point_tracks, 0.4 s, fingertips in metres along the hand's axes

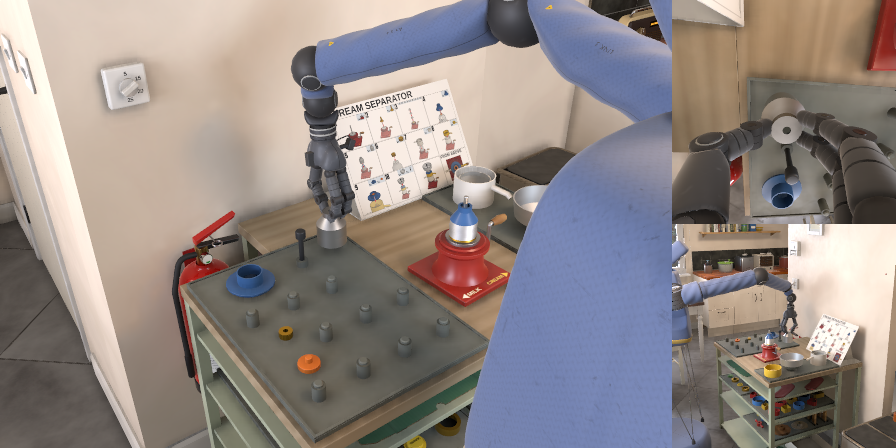R -14 -36 1500, 8 89 45, 57 33 -76, 28, tips 0 -25 176, 15 25 177, -15 26 178. Base. Camera 849, -3 -86 -51
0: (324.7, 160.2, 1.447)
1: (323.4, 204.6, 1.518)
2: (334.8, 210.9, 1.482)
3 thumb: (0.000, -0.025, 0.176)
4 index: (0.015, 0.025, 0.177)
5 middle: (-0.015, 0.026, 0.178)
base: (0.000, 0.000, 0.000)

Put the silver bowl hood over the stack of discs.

0: (337.9, 128.9, 1.394)
1: (337.8, 177.3, 1.460)
2: (346.2, 181.3, 1.434)
3 thumb: (0.000, 0.002, 0.164)
4 index: (0.015, 0.004, 0.169)
5 middle: (-0.015, 0.002, 0.170)
